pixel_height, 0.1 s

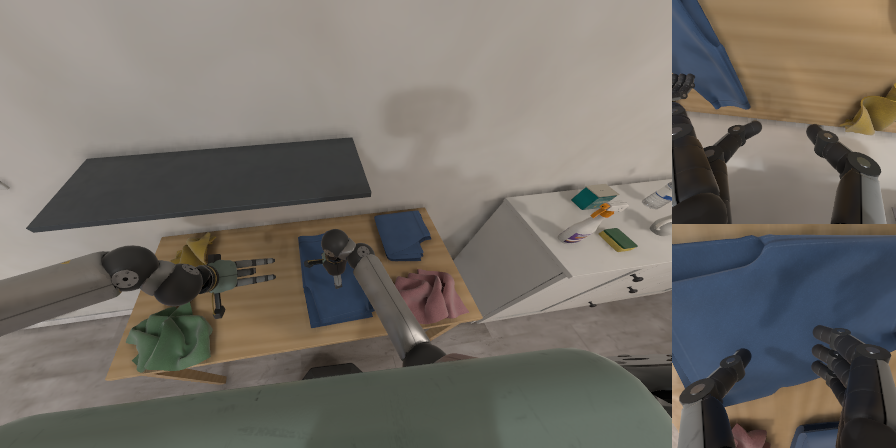R -6 748 358, -2 99 10, -24 -10 97, 69, tips 0 -47 145, 23 40 147, 0 40 147, -23 40 146. L -283 600 290, 5 85 52, -99 9 -6, 50, tips 0 35 145, 23 -102 130, 0 -33 147, -23 -102 129. Base. Head -6 52. Camera 803, 0 79 61, 100 0 0

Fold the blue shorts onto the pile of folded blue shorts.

R333272050496502499497t500504499i500495499m500497499r500496499 L238271202500500500501t500500500i500499500m500500500r500500500 B500500500 E500499
